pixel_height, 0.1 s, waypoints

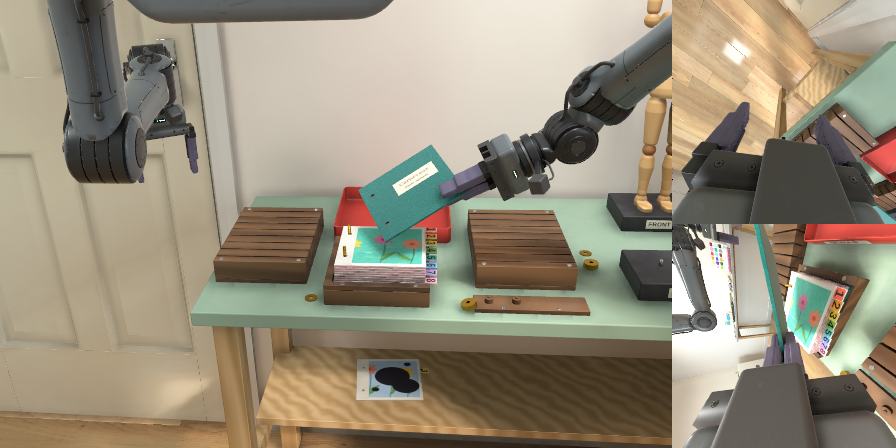R 171 432 1022, -90 44 4, 43 85 31, 8. L -351 452 1235, 0 100 0, 92 0 39, 94. Base. Camera 599, -2 43 90, 100 4 0

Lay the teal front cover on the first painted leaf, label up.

R414220137476533531492 L166169147500500500500 B500500500
